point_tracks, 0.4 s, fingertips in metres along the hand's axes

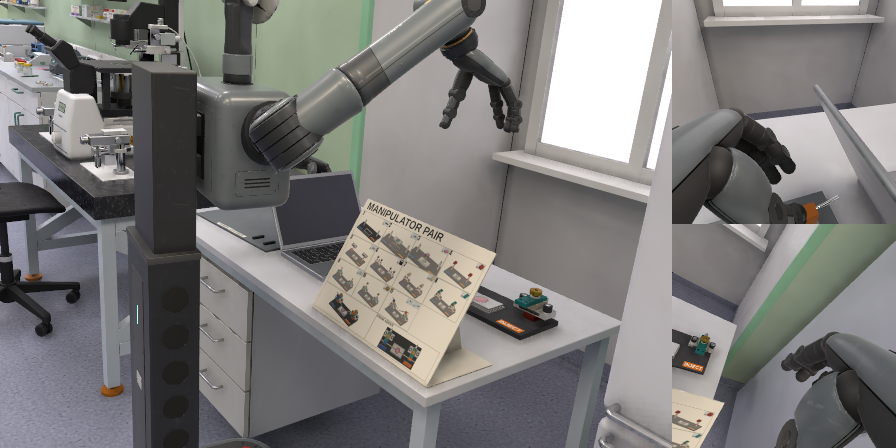R 252 -183 1216, -7 95 31, 95 -3 30, 96, tips 17 -13 122, 29 106 123, 6 107 125, -18 107 121. L -36 -113 2203, 32 93 -17, -76 14 -64, 29, tips 17 -24 124, 26 -70 125, 6 -70 125, -13 -40 66. Base. Camera 715, 7 -95 -31
0: (484.2, 53.0, 1.178)
1: (445.6, 120.7, 1.198)
2: (503.1, 122.0, 1.233)
3 thumb: (0.017, -0.013, 0.122)
4 index: (0.029, 0.106, 0.123)
5 middle: (0.006, 0.107, 0.125)
6 ring: (-0.018, 0.107, 0.121)
10: (312.3, 154.7, 2.224)
11: (318.1, 189.1, 2.188)
12: (329.7, 187.5, 2.219)
13 thumb: (0.017, -0.024, 0.124)
14 index: (0.026, -0.070, 0.125)
15 middle: (0.006, -0.070, 0.125)
16 ring: (-0.013, -0.040, 0.066)
base: (0.000, 0.000, 0.000)

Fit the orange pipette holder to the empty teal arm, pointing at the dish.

0: (484.2, 53.1, 1.177)
1: (445.6, 120.9, 1.197)
2: (503.0, 122.1, 1.232)
4 index: (0.029, 0.106, 0.124)
10: (315.4, 165.8, 2.221)
11: (321.5, 200.2, 2.183)
12: (333.1, 198.4, 2.214)
14 index: (0.025, -0.069, 0.125)
15 middle: (0.006, -0.069, 0.125)
16 ring: (-0.013, -0.040, 0.067)
base: (0.000, 0.000, -0.001)
